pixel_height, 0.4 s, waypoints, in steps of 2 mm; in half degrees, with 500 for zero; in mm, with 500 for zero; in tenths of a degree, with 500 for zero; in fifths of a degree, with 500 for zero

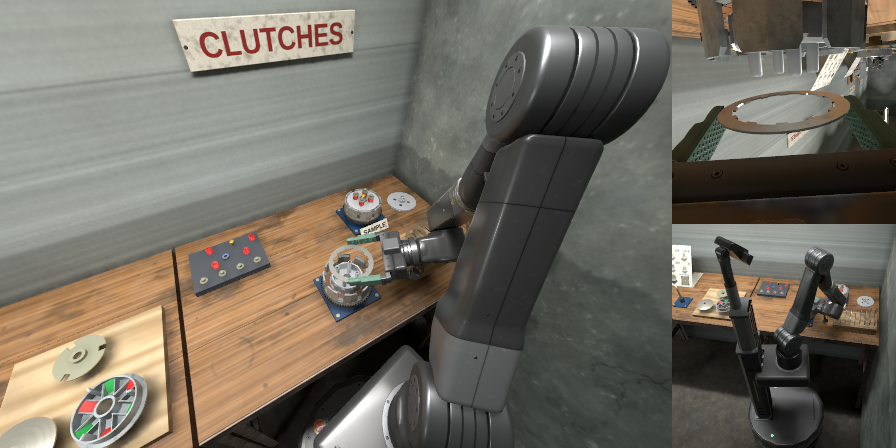R 41 494 369, -97 24 1, 0 2 -100, 108. Base. Head 50 45. Camera 1476, 0 71 71, 100 0 0

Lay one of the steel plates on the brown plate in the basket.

R349264483498502507490
